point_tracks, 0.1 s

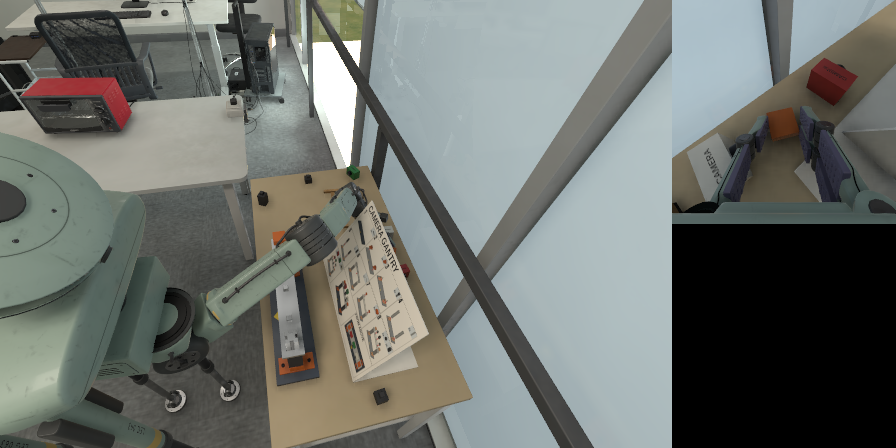R 186 85 1135, 59 74 33, -49 65 -58, 39. Base. Camera 939, 4 -65 -76
0: (368.3, 221.9, 1.096)
1: (390.1, 241.0, 1.152)
2: (383.6, 252.4, 1.118)
base: (0.000, 0.000, 0.000)

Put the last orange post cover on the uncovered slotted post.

0: (368.6, 220.4, 1.091)
1: (389.9, 240.7, 1.145)
2: (384.5, 250.0, 1.117)
